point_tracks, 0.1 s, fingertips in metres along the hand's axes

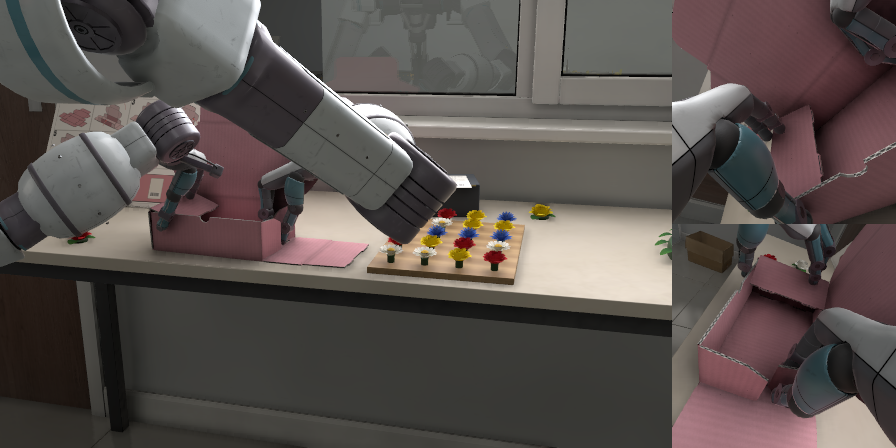R -112 19 1484, -10 99 11, -88 -14 46, 0, tips 24 49 153, 29 66 156, 6 65 152. L -313 -37 1486, -34 76 55, -20 51 -84, 106, tips 22 5 153, 30 -121 155, 5 -122 155. Base. Camera 1199, -2 -96 -28
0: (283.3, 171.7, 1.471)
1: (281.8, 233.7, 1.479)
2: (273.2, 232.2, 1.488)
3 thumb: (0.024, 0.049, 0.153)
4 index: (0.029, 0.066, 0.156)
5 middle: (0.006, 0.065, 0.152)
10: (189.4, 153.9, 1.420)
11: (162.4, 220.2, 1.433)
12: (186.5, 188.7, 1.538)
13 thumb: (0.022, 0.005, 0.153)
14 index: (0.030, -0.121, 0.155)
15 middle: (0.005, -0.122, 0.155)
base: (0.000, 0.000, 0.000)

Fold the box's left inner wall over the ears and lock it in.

0: (285.2, 185.9, 1.482)
1: (283.6, 247.5, 1.484)
2: (275.0, 246.2, 1.494)
3 thumb: (0.023, 0.071, 0.145)
4 index: (0.029, 0.050, 0.149)
5 middle: (0.006, 0.061, 0.151)
10: (201.2, 163.1, 1.430)
11: (165.0, 221.4, 1.447)
12: (187.5, 195.1, 1.540)
13 thumb: (0.024, 0.001, 0.154)
14 index: (0.031, -0.121, 0.155)
15 middle: (0.006, -0.121, 0.154)
